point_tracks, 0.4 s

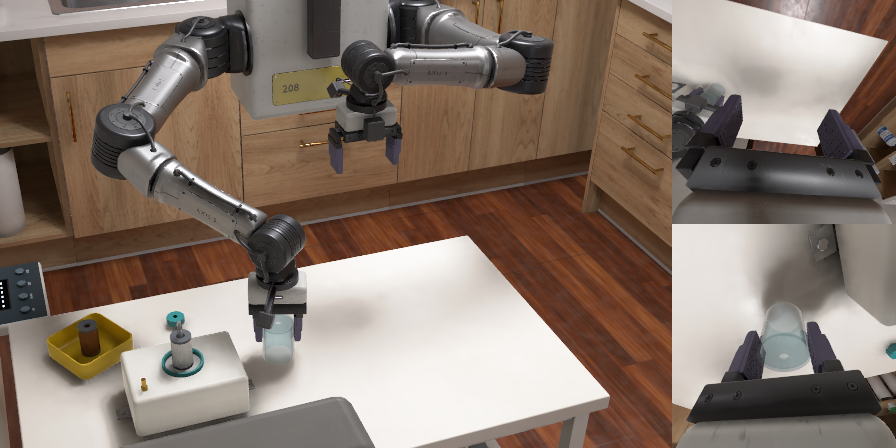R -98 178 1624, -2 85 52, -100 1 -5, 53. L 50 -115 1695, -1 85 53, 94 -17 30, 94. Camera 1064, 1 -85 -53
0: (276.1, 269.7, 1.561)
1: (298.9, 328.0, 1.626)
2: (255.4, 328.8, 1.622)
10: (365.6, 95.1, 1.631)
11: (393.3, 152.9, 1.712)
12: (333.2, 162.7, 1.678)

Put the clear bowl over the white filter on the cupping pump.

0: (274.7, 254.9, 1.544)
1: (296.6, 314.5, 1.609)
2: (255.0, 315.2, 1.605)
10: (365.6, 95.1, 1.631)
11: (393.3, 152.8, 1.712)
12: (333.2, 162.7, 1.678)
